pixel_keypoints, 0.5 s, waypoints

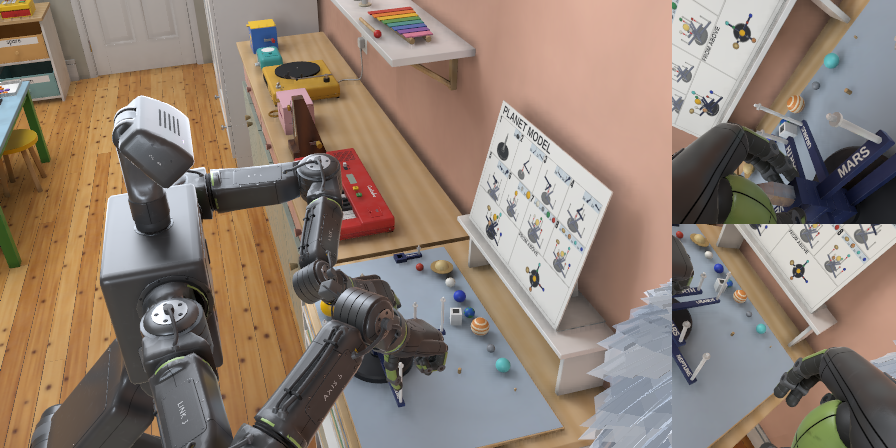R 120 240 1062, 6 83 55, 78 -38 50, 43, tips 15 18 124, 23 76 126, 6 75 125, -10 40 66, -21 39 59. L 85 198 1356, 10 58 81, -95 29 -9, 21, tips 15 -28 125, 24 -65 126, 6 -64 124, -10 -43 56, -22 -42 50. Base. Camera 1802, -5 -84 -54

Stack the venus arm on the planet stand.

R574637500558738499588706501t500499500i500500500m500500500l501500499 L537601501529649501552639501t500505500i500495500m500495500r500500500l500500500 B500500500
